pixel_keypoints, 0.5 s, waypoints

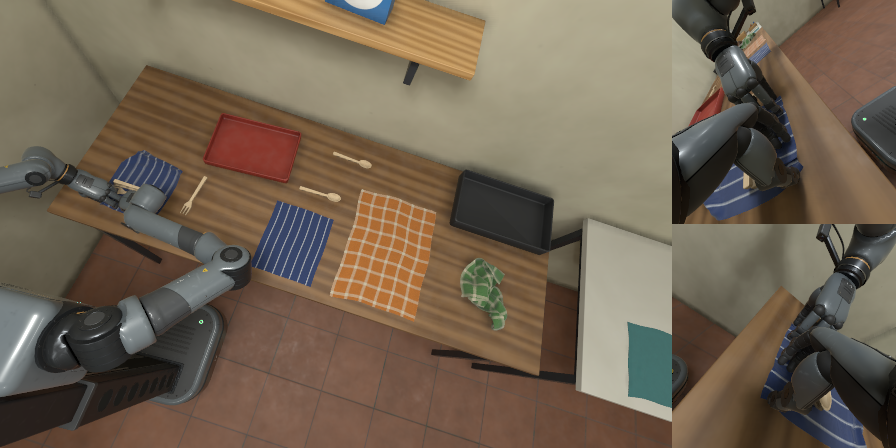R -661 -35 1138, -11 32 94, -93 -38 2, 42, tips 17 16 124, 26 75 125, 6 74 124, -13 40 66. L -777 -76 1138, -11 33 94, -97 -23 -3, 39, tips 16 -16 123, 26 -72 125, 6 -72 125, -13 -41 67. Base. Camera 1146, 11 -33 -94

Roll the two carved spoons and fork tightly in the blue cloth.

R290463504312486504301480504t501518497i499490498m500491498r500500497 L254443503268464503280468502t500493500i500502500m500502500r500500500 B500500500
